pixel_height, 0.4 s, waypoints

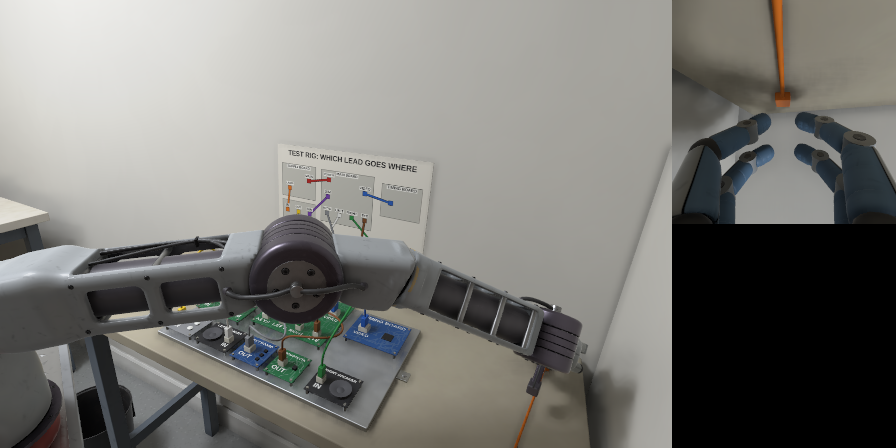R 440 483 617, 50 57 65, -79 0 61, 23, tips 18 -20 146, 18 19 146, -18 18 146, -18 -19 146. Base. Camera 531, 1 35 94, 100 -3 0

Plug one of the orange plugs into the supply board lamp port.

R547357026499497501502t500499500i500502500m500503501r500498501 B500500500
